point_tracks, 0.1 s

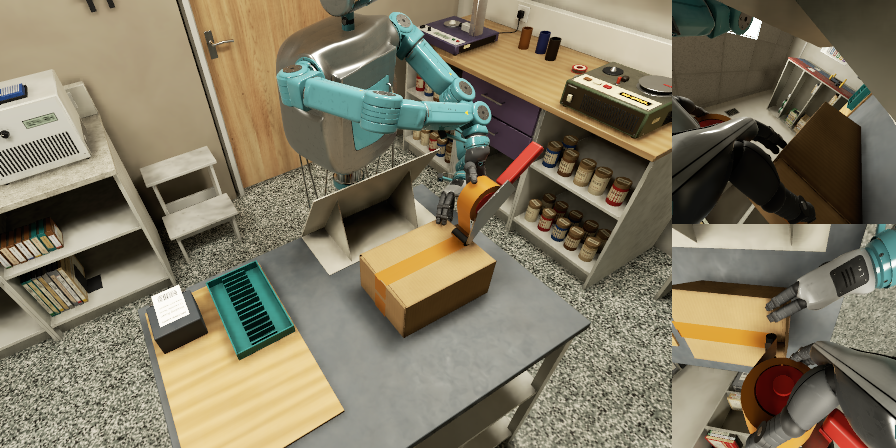R 358 -69 1060, -12 74 -66, 28 67 69, 96, tips 19 -11 123, 20 108 121, 3 107 127. L 318 -7 1220, -20 98 0, 46 10 88, 82, tips 15 3 124, 22 -93 126, 4 -96 125. Base. Camera 972, -7 -72 -69
0: (471.3, 165.1, 1.139)
1: (474.7, 178.8, 1.020)
2: (476.8, 211.4, 1.100)
3: (0.019, -0.011, 0.123)
4: (0.020, 0.108, 0.121)
5: (0.003, 0.107, 0.127)
10: (452.1, 180.5, 1.220)
11: (447.6, 222.4, 1.265)
12: (439.6, 218.9, 1.175)
13: (0.015, 0.003, 0.124)
14: (0.022, -0.093, 0.126)
15: (0.004, -0.096, 0.125)
base: (0.000, 0.000, 0.000)

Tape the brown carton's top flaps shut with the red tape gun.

0: (472.9, 164.8, 1.138)
1: (473.0, 179.5, 1.023)
2: (475.7, 210.2, 1.096)
3: (0.017, 0.021, 0.126)
4: (0.019, 0.094, 0.124)
5: (0.004, 0.083, 0.127)
10: (452.2, 181.3, 1.222)
11: (447.7, 222.8, 1.267)
12: (440.0, 219.9, 1.179)
13: (0.015, 0.002, 0.124)
14: (0.022, -0.086, 0.127)
base: (0.000, 0.000, 0.001)
